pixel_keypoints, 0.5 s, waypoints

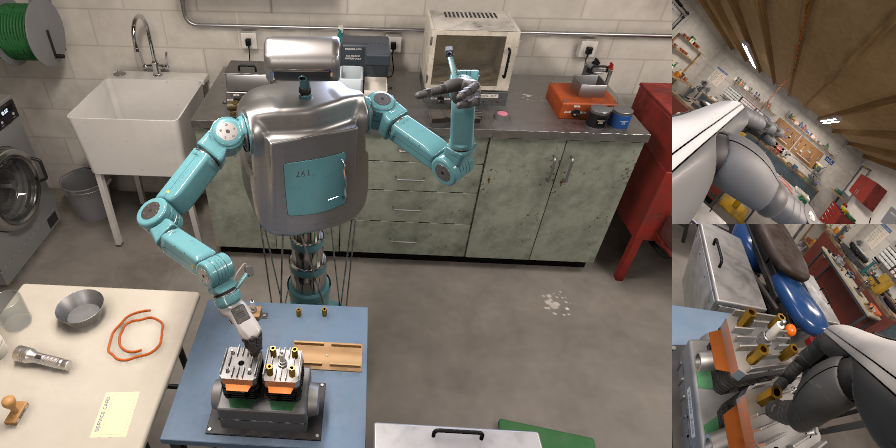R -208 307 1270, 0 78 62, 60 50 -63, 4, tips 12 33 124, 16 59 125, 7 45 69. L 220 -268 1084, -80 33 -50, -59 -27 76, 96, tips 15 12 123, 21 -106 124, 4 -106 125. Base. Camera 2015, 0 -78 -62

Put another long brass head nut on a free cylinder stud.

R411634501413677502419688499t505498500i499503501m500500499 L640293501 B500500500
